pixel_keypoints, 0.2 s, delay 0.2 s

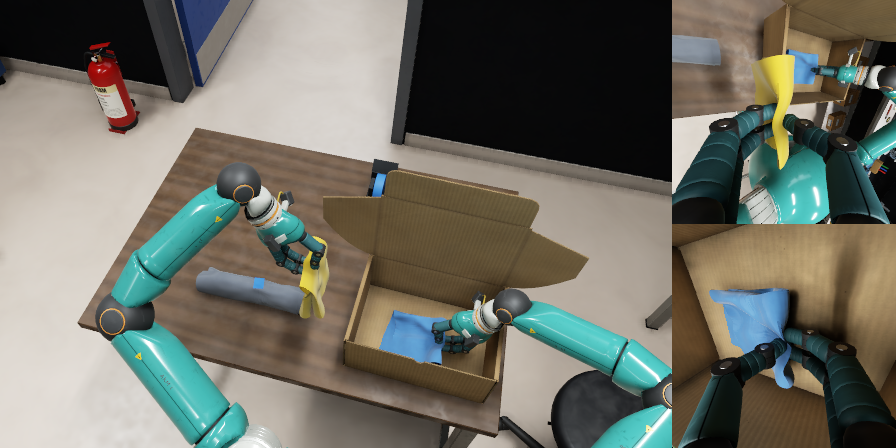R 241 266 1230, -43 45 78, 86 46 21, 0, tips 0 -5 142, 12 8 145, -12 9 146. L -48 78 1034, 47 61 64, 86 -15 -50, 0, tips 0 6 142, 12 -11 146, -12 -11 146. Base. Camera 1184, 1 -60 -80

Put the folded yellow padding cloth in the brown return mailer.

R637650501600671501607676501t500503498i500496498m500495497 L440502500t500482490i500519491m500517491 B500500500
